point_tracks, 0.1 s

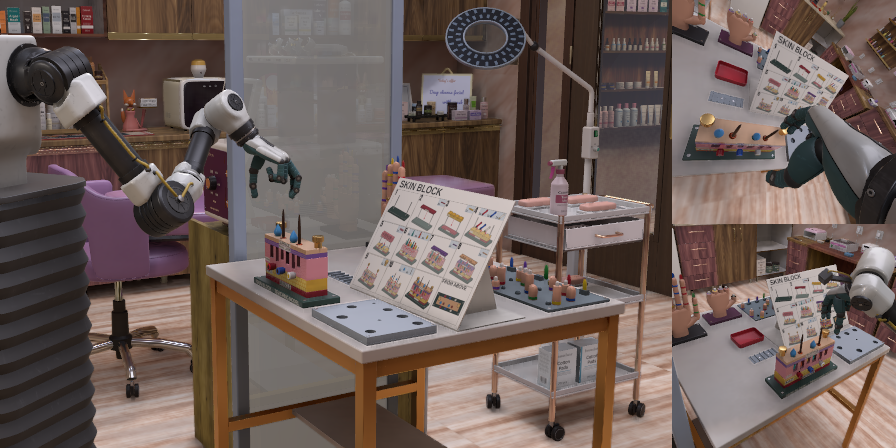R -145 -74 2143, 0 98 22, 100 -2 6, 70, tips 14 4 124, 24 89 125, 7 89 126, -10 41 66, -22 39 59. Base. Camera 588, 0 -98 -19
0: (271.6, 139.9, 2.117)
1: (253.0, 191.6, 2.141)
2: (291.9, 191.0, 2.146)
3: (0.014, 0.004, 0.124)
4: (0.024, 0.089, 0.125)
5: (0.007, 0.089, 0.126)
6: (-0.010, 0.041, 0.066)
7: (-0.022, 0.039, 0.059)
base: (0.000, 0.000, 0.000)

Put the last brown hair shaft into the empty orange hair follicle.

done
